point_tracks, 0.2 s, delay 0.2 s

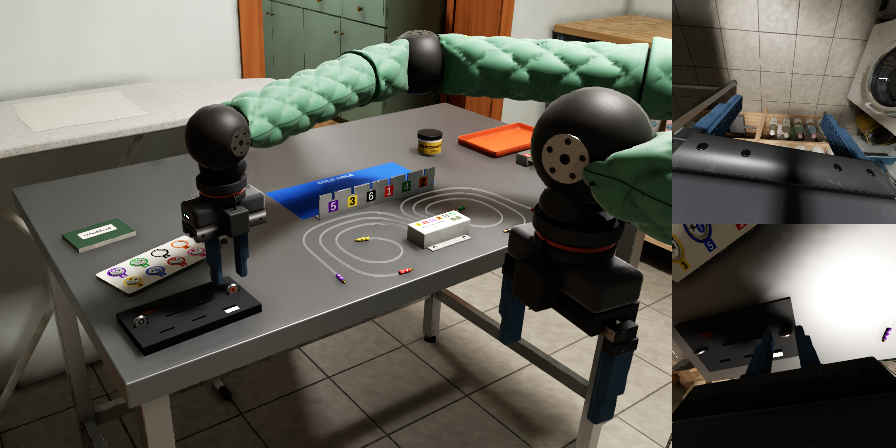R -158 70 996, 0 90 44, 80 -26 54, 30. L 195 127 605, 0 90 44, 41 40 -82, 110. Camera 546, 0 -90 -44
0: (222.0, 196.2, 0.944)
1: (212.8, 275.5, 0.983)
2: (242.9, 265.3, 1.010)
10: (572.1, 246.7, 0.552)
11: (605.1, 410.0, 0.551)
12: (506.9, 326.9, 0.658)

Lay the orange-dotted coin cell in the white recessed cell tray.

0: (221.8, 196.8, 0.946)
1: (212.7, 275.9, 0.985)
2: (242.7, 265.7, 1.012)
10: (572.2, 246.9, 0.552)
11: (605.0, 410.2, 0.551)
12: (506.8, 326.9, 0.658)
